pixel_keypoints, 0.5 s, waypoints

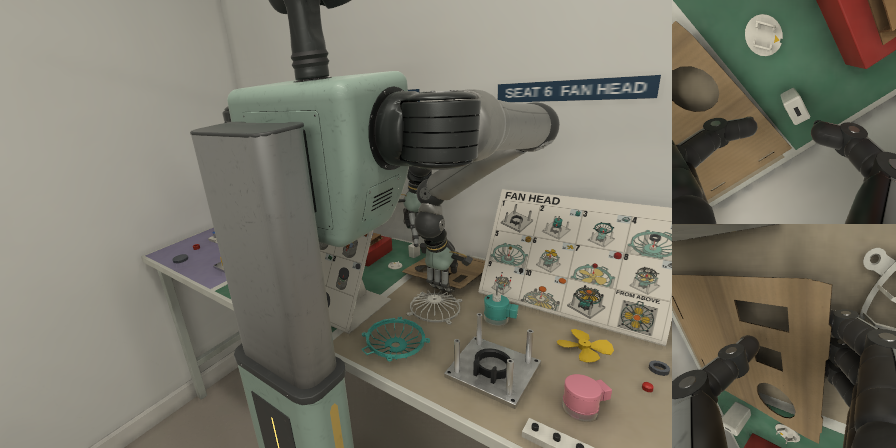R 333 157 1195, 39 68 62, -55 71 -44, 43, tips 0 -31 145, 23 30 146, 0 30 146, -23 30 146. L 252 25 1348, -3 90 44, -18 -44 88, 42, tips 0 31 129, 23 -102 130, 0 -29 131, -23 -102 129. Base. Camera 655, -12 -92 -37

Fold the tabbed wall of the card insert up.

R602539500617564502605592498t500500500i500500500m500500500r500500500 L579459541564497542580511553t500500500i500500500m500500500r500500500 B500500500
